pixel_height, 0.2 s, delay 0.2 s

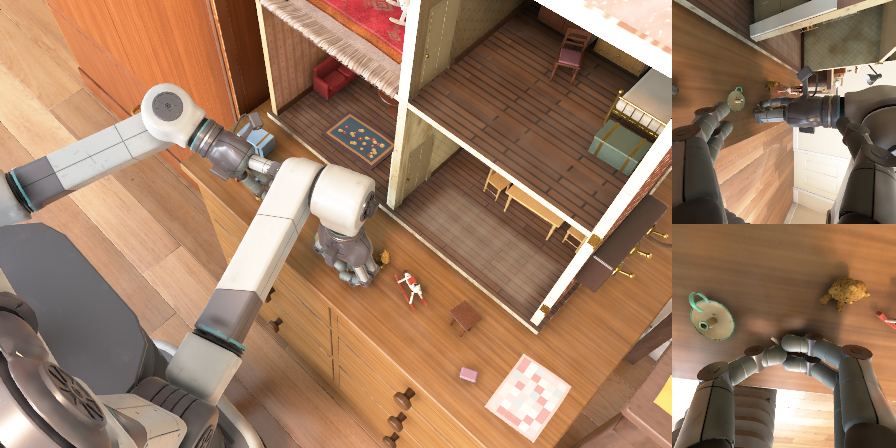R 2 950 465, 0 100 0, 83 0 -56, 0, tips 0 -6 129, 12 6 130, -12 5 130. L -81 826 543, 82 42 -39, 28 -89 -37, 118, tips 0 68 145, 12 -67 147, -12 -67 147. Camera 948, -1 86 51, 100 1 0

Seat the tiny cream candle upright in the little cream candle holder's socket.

R344269002500500500500t500502499i500497500m500499500 L293194122500500500499t500500500i500500500m500500500
